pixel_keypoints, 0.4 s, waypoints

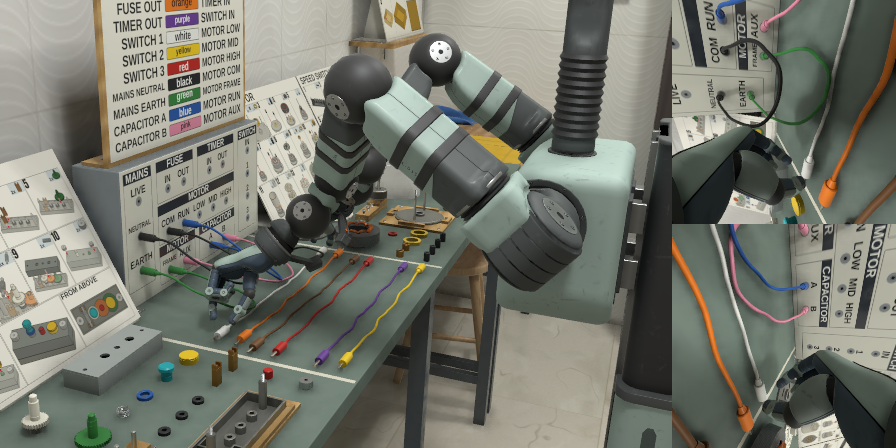R -29 32 1575, 19 59 78, -93 -15 34, 11, tips 13 23 105, 13 56 105, 6 36 62, -8 34 55. L -174 141 1236, -25 93 -26, 92 16 -35, 11, tips 13 -23 104, 12 -56 106, 5 -37 62, -8 -34 56. Base. Camera 566, 3 -95 -32

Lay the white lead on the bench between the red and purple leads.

R470484505489539505478537504t500500500i500499500m500500500r500500499 L408546505397657505377650506t500499500i500500500m500500500r500500500 B500500500
